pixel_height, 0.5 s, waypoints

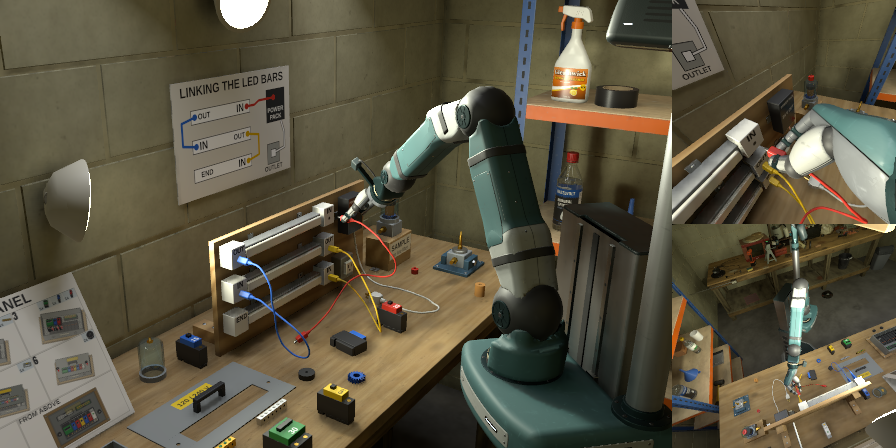R 33 573 1669, -68 71 20, 38 10 92, 3, tips 16 34 124, 16 59 126, 7 45 62. Base. Camera 822, 0 33 94, 100 0 0

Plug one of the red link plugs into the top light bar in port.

R343218238500500499497t501508497i501491497m500500501 B500500500
